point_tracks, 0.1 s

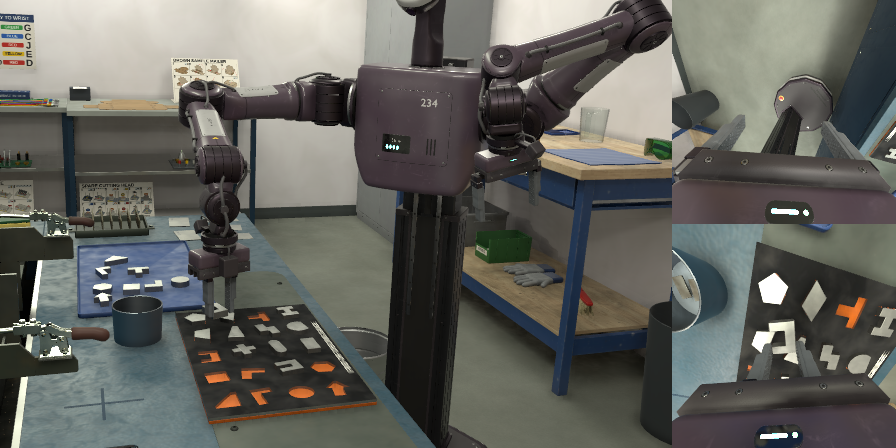R -227 164 1513, -4 96 26, 79 -13 60, 33. L 333 -34 1510, 12 89 45, -92 27 -28, 110. Base. Camera 621, 4 -97 -26
0: (218.5, 248.2, 1.482)
1: (206.4, 309.7, 1.497)
2: (230.4, 304.3, 1.529)
10: (504.6, 148.4, 1.456)
11: (477.2, 214.6, 1.492)
12: (534.6, 196.9, 1.528)
base: (0.000, 0.000, 0.000)

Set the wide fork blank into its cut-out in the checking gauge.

0: (217.0, 257.0, 1.429)
1: (211.2, 318.6, 1.455)
2: (221.8, 316.9, 1.466)
10: (504.8, 148.8, 1.456)
11: (477.3, 214.9, 1.492)
12: (534.8, 197.3, 1.528)
